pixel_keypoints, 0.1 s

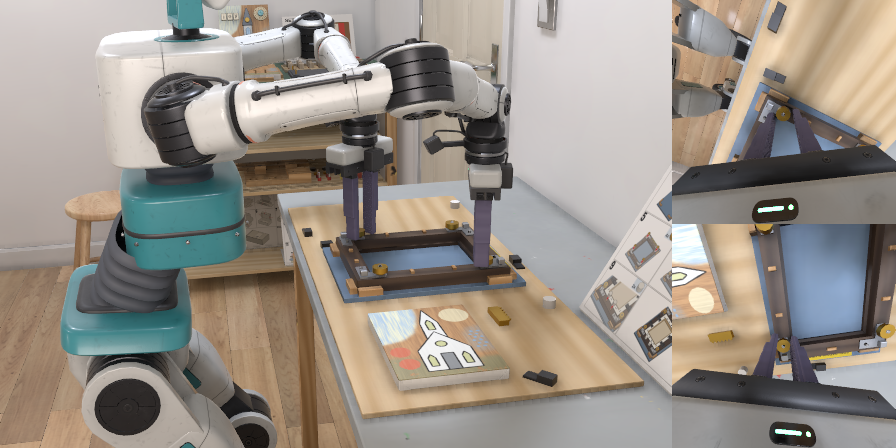R 244 53 1359, 3 94 34, 12 -34 93, 23. L 47 10 1497, 3 94 33, 71 -25 66, 34. Base. Camera 1350, -3 -94 -33

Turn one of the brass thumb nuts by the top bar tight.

R645444500643549508643542492 L523413500535500502513512499 B500500500
